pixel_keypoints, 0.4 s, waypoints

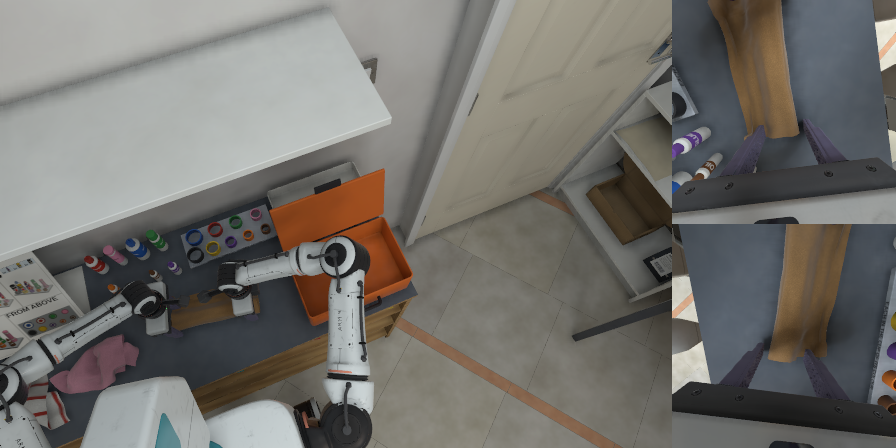R -244 229 1272, 1 40 91, -22 -89 40, 74. L -453 274 1255, 1 41 91, 22 89 -40, 70. Base. Camera 1281, -1 -40 -91

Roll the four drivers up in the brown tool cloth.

R408603510 L327629509343667509341620508 B500500500
